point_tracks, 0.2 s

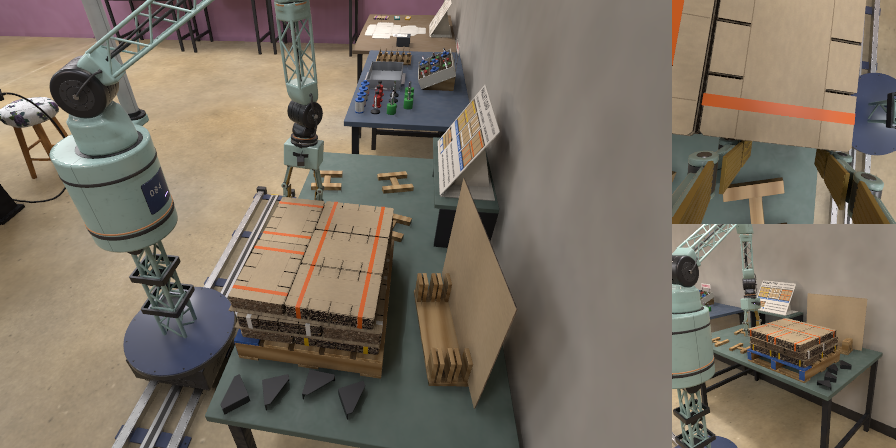R -121 -69 1464, -7 84 53, -98 -17 14, 90. Base. Camera 1055, -3 -78 -63
0: (302.3, 173.8, 1.400)
1: (316.3, 206.4, 1.456)
2: (286.9, 201.5, 1.472)
base: (0.000, 0.000, 0.000)

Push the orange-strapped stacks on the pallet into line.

0: (301.1, 175.4, 1.393)
1: (315.1, 208.1, 1.449)
2: (285.4, 203.4, 1.462)
